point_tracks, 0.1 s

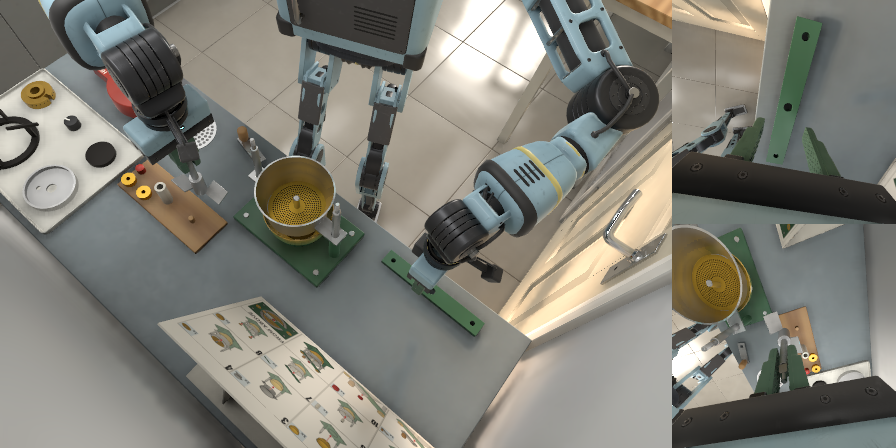R -238 -101 757, -3 43 90, -71 63 -32, 12. L 172 98 881, -2 42 90, -66 67 -33, 53. Base. Camera 884, 3 -43 -90
0: (164.4, 112.6, 0.648)
1: (194.8, 154.4, 0.762)
2: (179.0, 165.9, 0.752)
10: (441.5, 251.7, 0.772)
11: (415.2, 289.3, 0.869)
12: (438.5, 261.8, 0.893)
base: (0.000, 0.000, 0.000)

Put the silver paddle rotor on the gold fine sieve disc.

0: (179.1, 91.3, 0.608)
1: (206.0, 140.9, 0.720)
2: (195.5, 148.5, 0.714)
10: (441.5, 251.6, 0.772)
11: (415.2, 289.3, 0.869)
12: (438.5, 261.8, 0.893)
